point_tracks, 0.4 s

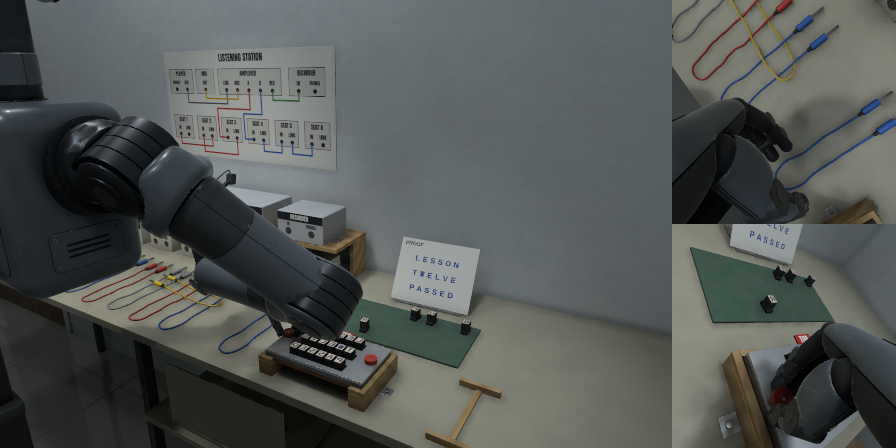R -102 225 1037, 1 95 32, 99 -6 14, 15, tips 14 29 123, 25 58 125, 6 63 125, -14 42 57. L -251 86 1132, 62 77 -13, 59 -57 -57, 46, tips 17 -16 124, 26 -79 125, 6 -78 124, -15 -79 121. Base. Camera 607, -1 -95 -31
0: (285.4, 276.7, 0.999)
1: (279.5, 328.2, 1.035)
2: (295.9, 326.8, 1.040)
3: (0.014, 0.029, 0.123)
4: (0.025, 0.058, 0.125)
5: (0.006, 0.063, 0.125)
6: (-0.014, 0.042, 0.057)
10: (198.1, 220.2, 1.147)
11: (234.7, 252.0, 1.113)
12: (221.5, 267.0, 1.151)
13: (0.017, -0.016, 0.124)
14: (0.026, -0.079, 0.125)
15: (0.006, -0.078, 0.124)
16: (-0.015, -0.079, 0.121)
base: (0.000, 0.000, 0.000)

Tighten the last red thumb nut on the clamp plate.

0: (285.8, 277.7, 0.995)
1: (283.4, 328.9, 1.032)
2: (293.0, 328.4, 1.034)
3: (0.024, 0.057, 0.112)
4: (0.024, 0.045, 0.120)
5: (0.006, 0.049, 0.119)
6: (-0.013, 0.042, 0.057)
10: (198.0, 220.1, 1.146)
11: (234.7, 252.0, 1.111)
12: (221.5, 267.0, 1.149)
13: (0.017, -0.015, 0.124)
16: (-0.016, -0.078, 0.121)
base: (0.000, 0.000, -0.001)
